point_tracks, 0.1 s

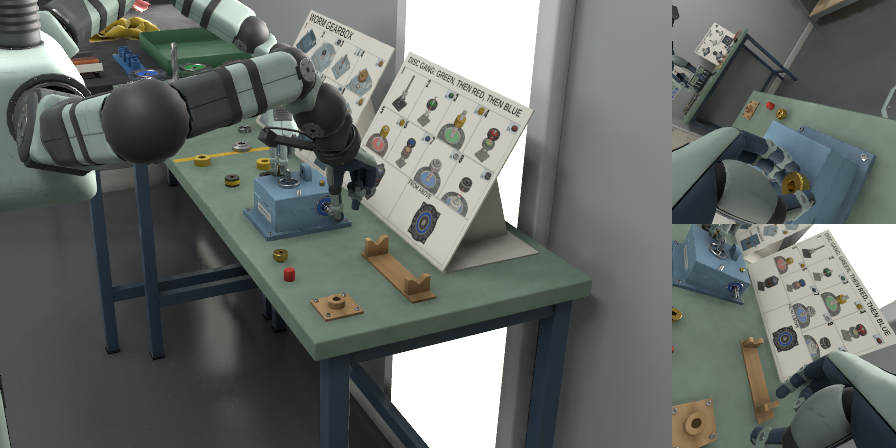R 17 -23 1307, -1 91 41, 52 -35 78, 20, tips 13 16 105, 13 62 105, 5 37 62, -9 34 55. L -109 -107 1684, -1 91 41, -13 -41 90, 17, tips 17 -24 104, 20 -54 105, 4 -54 105, -9 -36 47. Base. Camera 695, 1 -91 -42
0: (347.7, 128.5, 1.258)
1: (339.6, 212.0, 1.291)
2: (353.7, 202.6, 1.323)
3: (0.013, 0.016, 0.105)
4: (0.013, 0.062, 0.105)
5: (0.005, 0.037, 0.062)
6: (-0.009, 0.034, 0.055)
10: (275.7, 104.3, 1.634)
11: (276.2, 162.7, 1.700)
12: (277.6, 169.6, 1.667)
13: (0.017, -0.024, 0.104)
14: (0.020, -0.054, 0.105)
15: (0.004, -0.054, 0.105)
16: (-0.009, -0.036, 0.047)
base: (0.000, 0.000, 0.000)

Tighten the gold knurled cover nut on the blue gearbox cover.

0: (347.9, 128.6, 1.258)
1: (339.8, 212.1, 1.291)
2: (353.9, 202.8, 1.323)
4: (0.013, 0.063, 0.105)
6: (-0.009, 0.034, 0.054)
10: (275.6, 104.0, 1.634)
11: (276.5, 163.7, 1.693)
12: (278.2, 168.0, 1.673)
13: (0.014, -0.031, 0.102)
14: (0.019, -0.050, 0.104)
15: (0.005, -0.050, 0.104)
